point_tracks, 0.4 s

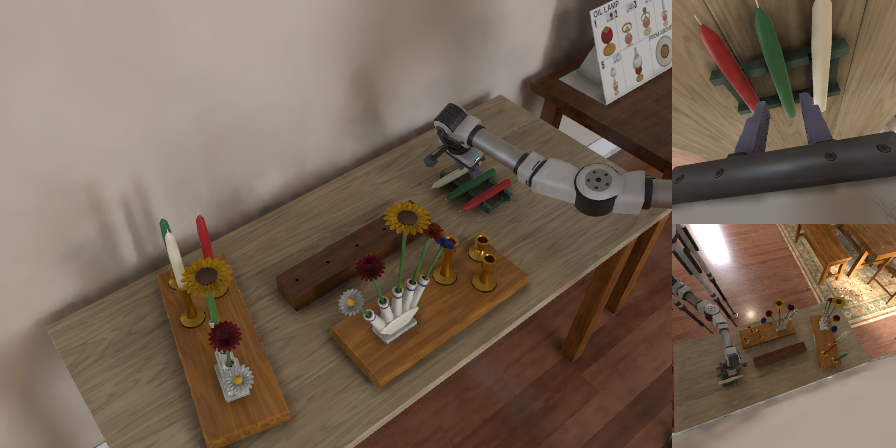R 348 -143 1687, 35 44 83, -61 -56 56, 35. Base. Camera 1202, -1 -70 -72
0: (458.6, 143.9, 1.588)
1: (474.7, 174.1, 1.672)
2: (459.6, 163.3, 1.702)
base: (0.000, 0.000, 0.000)

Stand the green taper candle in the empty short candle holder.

0: (459.8, 146.9, 1.597)
1: (475.6, 176.9, 1.681)
2: (460.6, 166.1, 1.712)
